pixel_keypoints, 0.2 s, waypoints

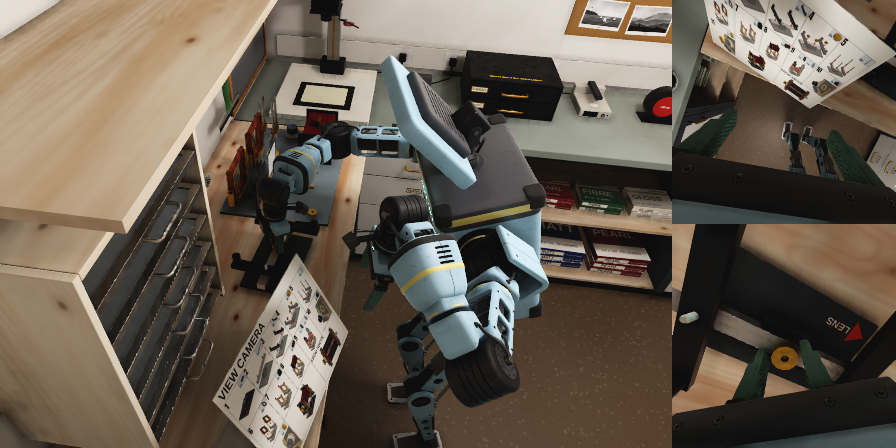R -180 64 1536, -3 73 68, 45 62 -64, 38. L 66 128 1077, -29 71 64, -4 -68 73, 110. Base. Camera 1175, 3 -73 -68

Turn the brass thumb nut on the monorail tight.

R439486500438521498443538502 L550530500 B500500500
